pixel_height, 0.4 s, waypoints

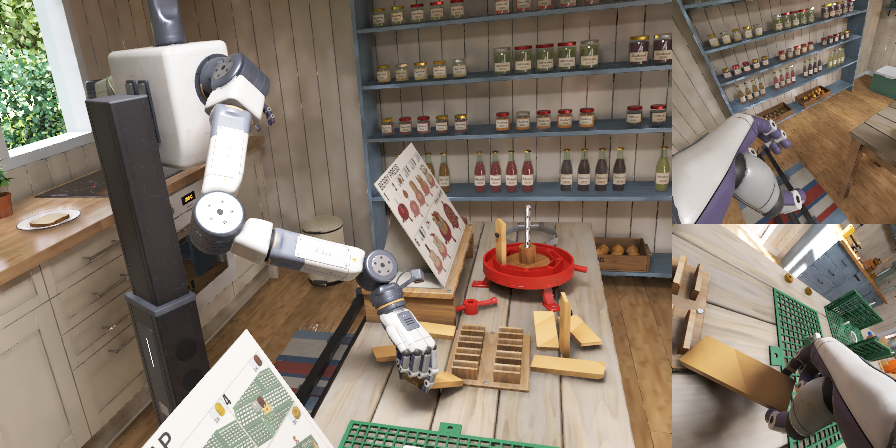R 81 675 957, -13 99 -10, 63 0 -78, 27, tips 14 18 124, 15 75 126, 7 44 68, -10 41 61, -21 40 55. L -280 322 1978, 47 86 -18, -55 12 -83, 53, tips 15 -13 124, 24 -81 126, 7 -81 125, -10 -40 66, -21 -39 60. Base. Camera 744, -4 34 94, 99 11 0

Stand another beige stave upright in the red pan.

R421333154518499477485t502505500i500494499m500500500r500500500l500500500 L263123421500500500501t499500500i500500500m500500500r500500499l500500500 B500500500
